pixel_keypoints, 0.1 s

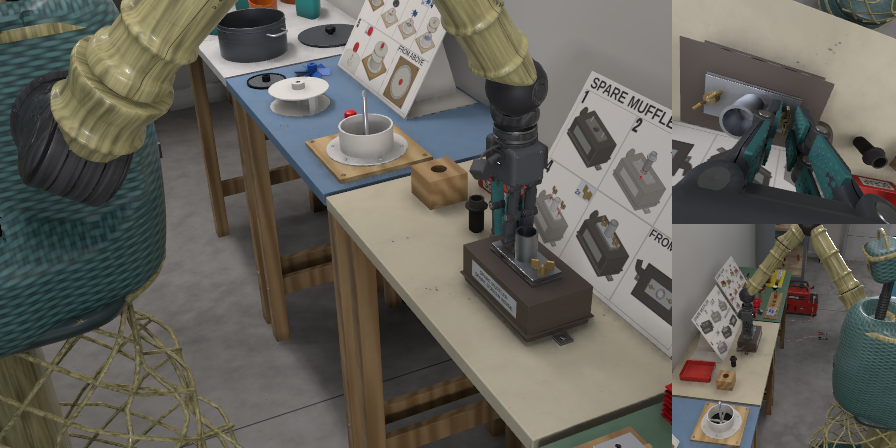R 273 2 1333, 8 86 51, -36 -45 82, 17. Base. Camera 812, -7 -86 -50

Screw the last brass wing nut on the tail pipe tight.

R676392499681504499667489498 B500500500
